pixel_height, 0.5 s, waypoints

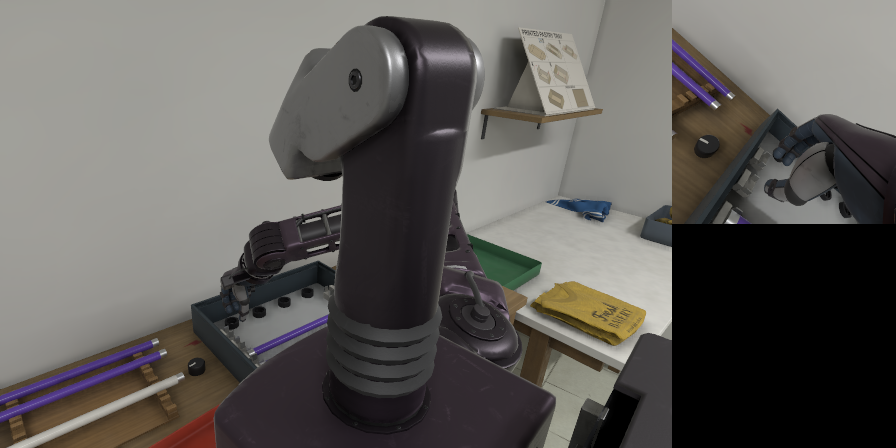R -170 478 715, -2 100 2, -66 -3 75, 24, tips 12 21 105, 20 57 106, 5 58 106, -8 34 55, -18 33 49. Base. Camera 591, 2 38 93, 100 -4 0

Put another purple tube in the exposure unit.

R122333111504501503501t500500500i500501500m500500500r500500500l500500500 B500500500
